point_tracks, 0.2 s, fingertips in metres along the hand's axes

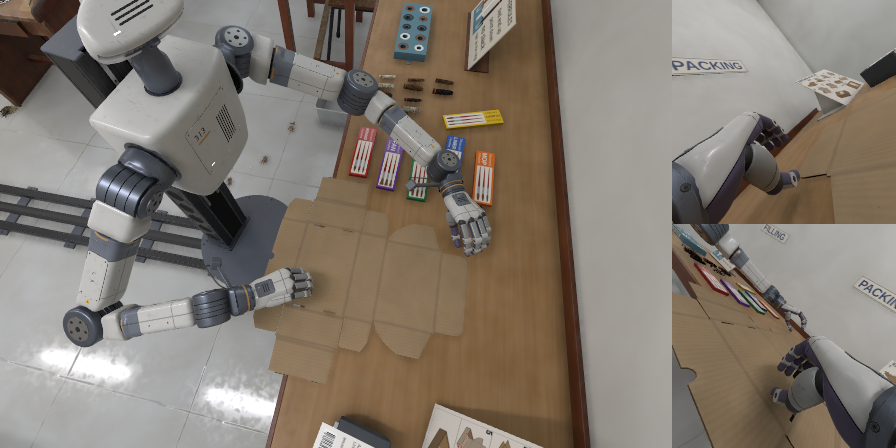R -95 149 866, 48 19 85, 79 -52 -33, 26, tips 15 27 124, 21 67 125, 4 67 125, -12 68 122, -27 69 109. L 327 58 873, 20 94 27, -13 -25 96, 46, tips 15 -16 124, 21 -77 125, 4 -78 125, -12 -78 122, -28 -80 109. Base. Camera 1676, -3 -42 -90
0: (266.6, 279.2, 0.764)
1: (290.9, 285.7, 0.874)
2: (304.3, 277.3, 0.859)
3 thumb: (0.015, 0.027, 0.124)
4 index: (0.021, 0.067, 0.125)
5 middle: (0.004, 0.067, 0.125)
6 ring: (-0.012, 0.068, 0.122)
7 little: (-0.027, 0.069, 0.109)
10: (457.8, 200.8, 0.841)
11: (456.4, 241.9, 0.905)
12: (469.0, 249.9, 0.842)
13 thumb: (0.015, -0.016, 0.124)
14 index: (0.021, -0.077, 0.125)
15 middle: (0.004, -0.078, 0.125)
16 ring: (-0.012, -0.078, 0.122)
17 little: (-0.028, -0.080, 0.109)
base: (0.000, 0.000, 0.000)

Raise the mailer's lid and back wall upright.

0: (267.1, 280.3, 0.772)
1: (291.3, 286.3, 0.882)
2: (304.5, 278.1, 0.867)
3 thumb: (0.015, 0.027, 0.125)
5 middle: (0.004, 0.066, 0.125)
6 ring: (-0.012, 0.067, 0.122)
7 little: (-0.027, 0.070, 0.109)
10: (458.0, 200.8, 0.842)
11: (456.9, 241.9, 0.906)
12: (469.6, 249.8, 0.842)
15 middle: (0.004, -0.077, 0.125)
